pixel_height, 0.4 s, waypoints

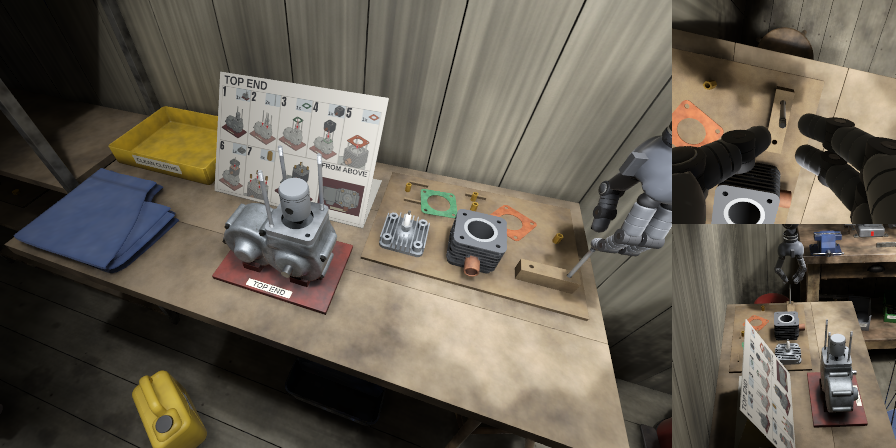R 461 429 375, 0 100 0, -19 0 -98, 22, tips 0 -23 177, 15 22 178, -15 21 178. Base. Camera 607, 0 73 68, 100 1 0

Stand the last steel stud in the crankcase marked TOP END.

R589246133500500500501t500500500i500500500m500500500 B500500500
